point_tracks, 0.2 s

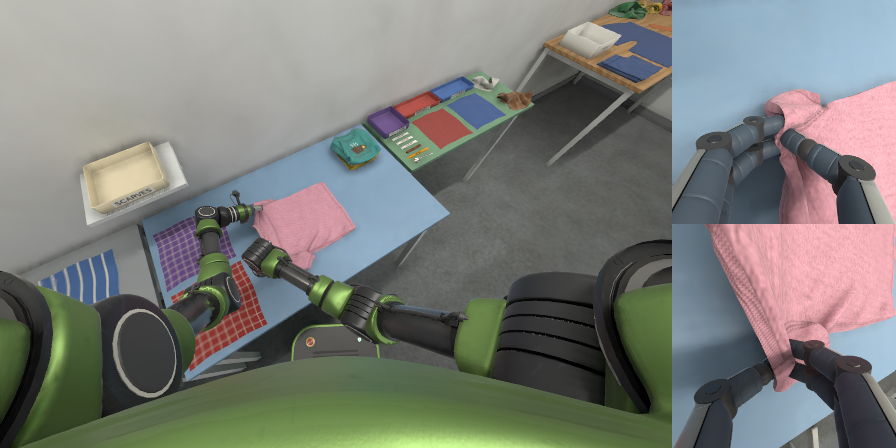R -197 145 906, 34 6 94, 74 -63 -23, 0, tips 0 -4 141, 12 7 145, -12 8 145. L -350 -67 1022, 11 -19 98, 98 -15 -13, 0, tips 0 5 141, 12 -7 145, -12 -7 144. Base. Camera 1693, 0 -48 -88
0: (264.2, 264.0, 0.794)
1: (281.8, 262.3, 0.909)
2: (285.4, 259.2, 0.904)
3: (0.000, -0.004, 0.141)
4: (0.012, 0.007, 0.145)
5: (-0.012, 0.008, 0.145)
10: (240.2, 211.4, 0.905)
11: (256.2, 207.1, 1.020)
12: (251.8, 207.8, 1.023)
13: (0.000, 0.005, 0.141)
14: (0.012, -0.007, 0.145)
15: (-0.012, -0.007, 0.144)
base: (0.000, 0.000, 0.000)

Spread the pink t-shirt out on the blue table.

0: (259.6, 268.5, 0.801)
1: (277.6, 266.6, 0.916)
2: (281.1, 263.5, 0.911)
3: (0.000, 0.008, 0.135)
4: (0.012, -0.004, 0.140)
5: (-0.012, -0.004, 0.140)
10: (236.4, 215.5, 0.912)
11: (252.6, 210.8, 1.028)
12: (248.3, 211.5, 1.031)
13: (0.000, -0.007, 0.135)
14: (0.012, 0.004, 0.139)
15: (-0.012, 0.004, 0.139)
